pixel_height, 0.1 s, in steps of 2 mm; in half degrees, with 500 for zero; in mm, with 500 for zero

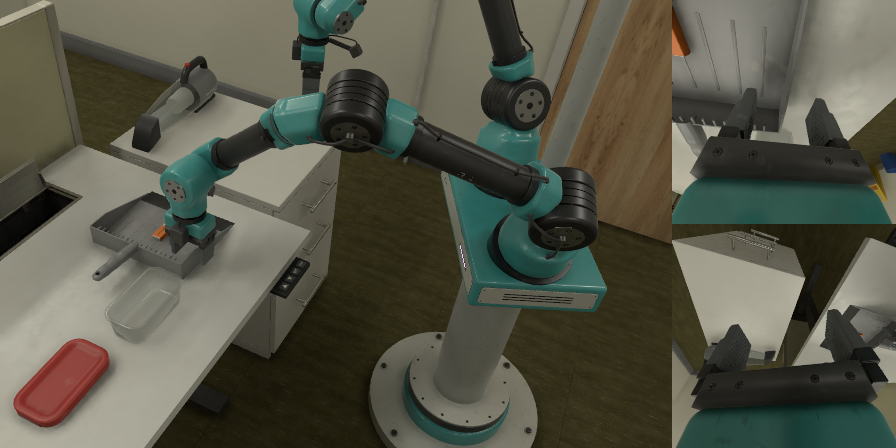R 4 730 1359, 0 100 0, 0 0 -100, 94. L -228 961 989, 0 100 0, 90 0 -43, 62. Camera 1752, 6 65 75, 100 -9 0

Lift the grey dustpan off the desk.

L192256386500500500460
